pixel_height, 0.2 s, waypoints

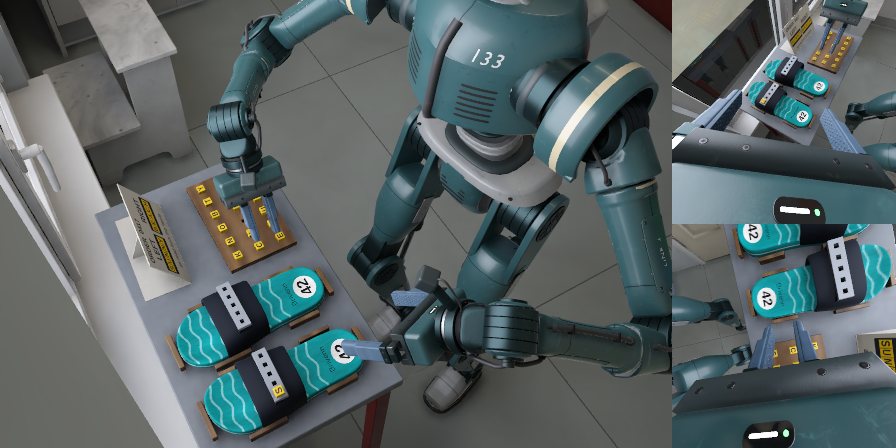R -117 1053 705, 23 87 -44, -88 -1 -48, 27. L 65 885 441, -70 62 35, 61 26 75, 110. Base. Camera 1179, 1 83 56, 100 -1 0

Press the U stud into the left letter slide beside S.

R262207118501500500500 L376321294500500500500 B500500500
